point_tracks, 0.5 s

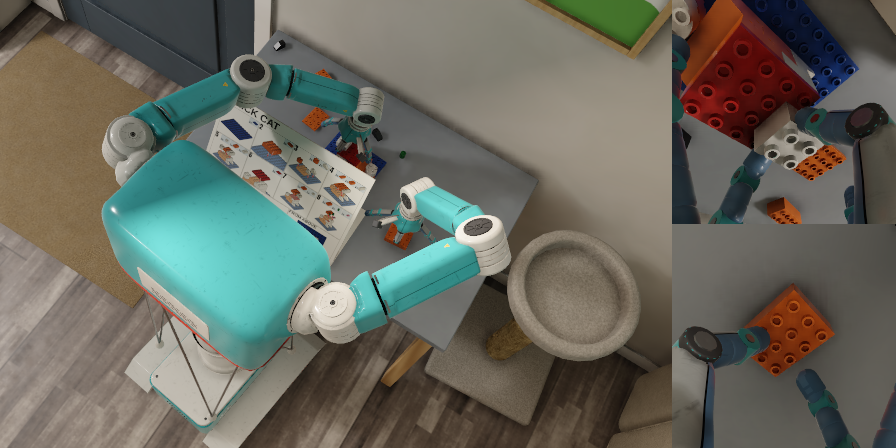R 168 16 1844, -11 39 92, 40 -83 40, 29, tips 0 -21 123, 96 0 109, 0 21 123, -96 0 109. L 27 -217 1889, -23 29 93, -59 72 -37, 25, tips 0 18 121, 75 0 122, 0 -20 122, -75 0 122. Base. Camera 1732, 11 -39 -92
0: (409.7, 210.5, 1.734)
1: (396.5, 237.1, 1.834)
2: (403.4, 221.4, 1.853)
3: (0.000, -0.021, 0.123)
4: (0.096, 0.000, 0.109)
5: (0.000, 0.021, 0.123)
6: (-0.096, 0.000, 0.109)
10: (357.2, 121.9, 1.777)
11: (340.4, 146.8, 1.880)
12: (350.2, 135.5, 1.897)
13: (0.000, 0.018, 0.121)
14: (0.075, 0.000, 0.122)
15: (0.000, -0.020, 0.122)
16: (-0.075, 0.000, 0.122)
base: (0.000, 0.000, 0.000)

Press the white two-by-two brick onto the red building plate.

0: (409.8, 210.5, 1.734)
1: (396.5, 237.2, 1.834)
2: (403.5, 221.3, 1.854)
4: (0.096, 0.000, 0.108)
10: (357.2, 124.0, 1.785)
11: (342.0, 146.8, 1.891)
12: (348.4, 139.4, 1.902)
13: (0.000, -0.003, 0.108)
14: (0.076, 0.000, 0.122)
15: (0.000, 0.012, 0.100)
